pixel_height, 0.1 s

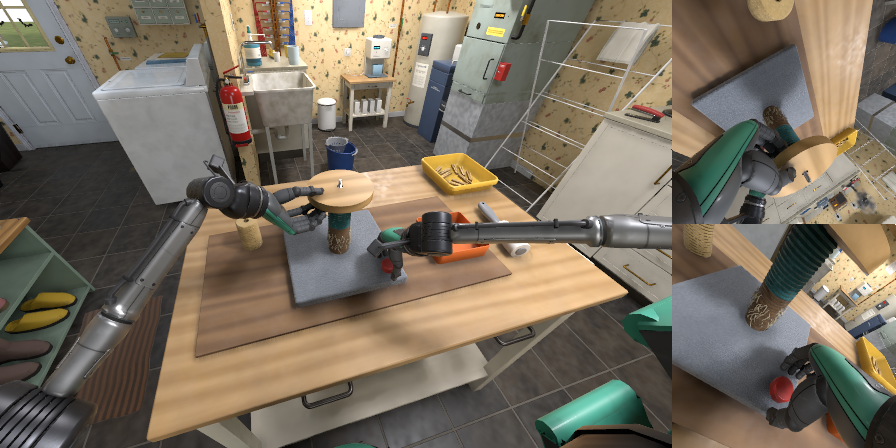R 134 498 408, 1 100 -1, -26 1 96, 59, tips 15 10 124, 21 84 125, 4 85 125, -13 84 122, -28 87 109. L -36 330 453, 86 -3 50, 4 -99 -11, 13, tips 16 -33 124, 21 -62 125, 3 -59 126, -13 -57 122, -28 -57 109. Base. Head -19 40. Camera 553, 1 67 74, 100 -1 0

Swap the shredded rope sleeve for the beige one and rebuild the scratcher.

R387263055500500500510t500493500i500507500m500506500r500507500l501503499 L317193234501500499488t500480493i499509497m501508496r501504498l500500500 E500500
